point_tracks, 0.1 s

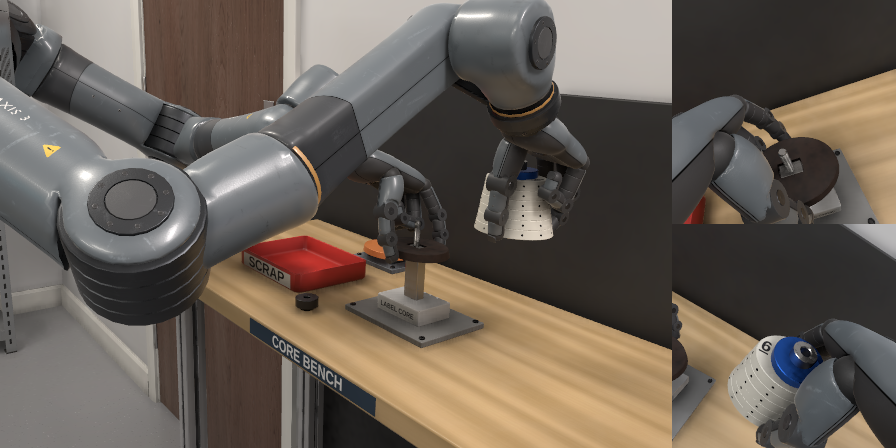R 199 -2 746, -12 91 39, 81 -14 58, 59, tips 17 10 124, 27 87 125, 6 84 125, -14 43 56. L 100 28 893, 18 98 -3, -72 11 -68, 44, tips 16 -5 124, 27 -86 125, 6 -45 64, -14 -43 57. Base. Camera 1210, 2 -97 -25
0: (545.9, 112.4, 0.700)
1: (495.0, 226.6, 0.724)
2: (543.1, 216.3, 0.769)
3: (0.017, 0.010, 0.124)
4: (0.027, 0.087, 0.125)
5: (0.006, 0.084, 0.125)
6: (-0.014, 0.043, 0.056)
10: (395.3, 153.5, 0.897)
11: (395.9, 248.2, 0.872)
12: (428.2, 241.5, 0.915)
13: (0.016, -0.005, 0.124)
14: (0.027, -0.086, 0.125)
15: (0.006, -0.045, 0.064)
16: (-0.014, -0.043, 0.057)
base: (0.000, 0.000, 0.000)

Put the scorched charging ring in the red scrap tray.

0: (545.1, 110.5, 0.700)
1: (498.9, 223.8, 0.727)
2: (538.1, 215.5, 0.765)
3: (0.021, 0.044, 0.118)
4: (0.026, 0.070, 0.123)
5: (0.006, 0.069, 0.122)
6: (-0.013, 0.043, 0.056)
10: (394.9, 147.5, 0.895)
11: (399.6, 241.5, 0.875)
12: (424.3, 236.5, 0.908)
13: (0.020, -0.033, 0.122)
14: (0.025, -0.062, 0.122)
16: (-0.013, -0.043, 0.057)
